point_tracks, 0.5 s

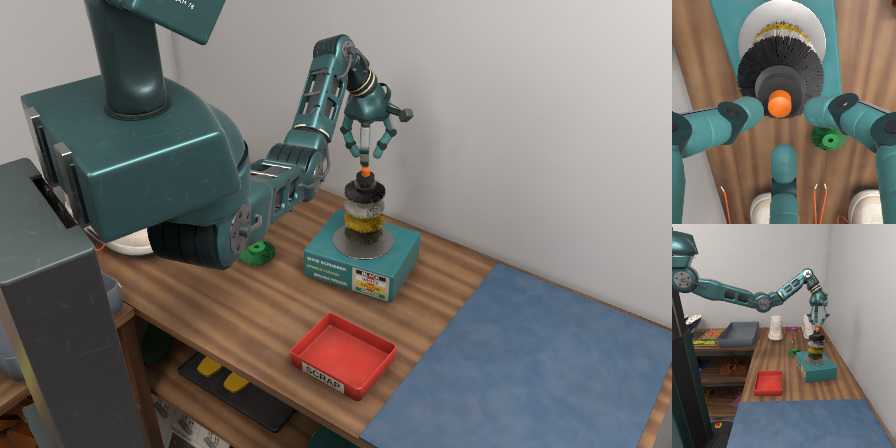R 64 -146 1434, 0 80 60, -92 23 -31, 31, tips 0 -24 153, 21 12 153, -21 12 153. Base. Camera 1839, 0 -80 -60
0: (366.9, 101.3, 1.362)
1: (376.4, 150.9, 1.442)
2: (354.2, 155.8, 1.426)
3: (0.000, -0.024, 0.153)
4: (0.021, 0.012, 0.153)
5: (-0.021, 0.012, 0.153)
base: (0.000, 0.000, 0.000)

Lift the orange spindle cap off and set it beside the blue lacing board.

0: (367.1, 115.5, 1.384)
1: (375.1, 163.7, 1.464)
2: (355.1, 168.1, 1.449)
3: (0.000, -0.021, 0.153)
4: (0.018, 0.010, 0.153)
5: (-0.018, 0.010, 0.153)
